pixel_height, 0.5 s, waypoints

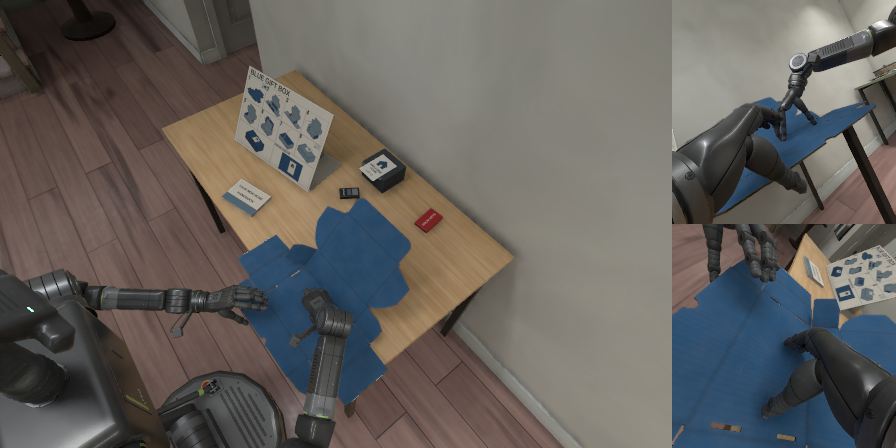R -77 1076 409, 2 100 5, -51 -3 86, 96, tips 15 -13 123, 21 104 125, 4 107 125, -13 107 122, -28 104 102. L -254 1063 407, 80 58 -15, -60 79 -11, 96, tips 15 12 123, 21 -106 124, 4 -106 126, -13 -107 122, -28 -104 102. Base. Camera 1091, -1 83 56, 100 1 0

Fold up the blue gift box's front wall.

R314316004497500499500t500500501i500502499m500500501r500500500l500500500 L267309073494493505497t500500500i500501500m500500500 B500500500
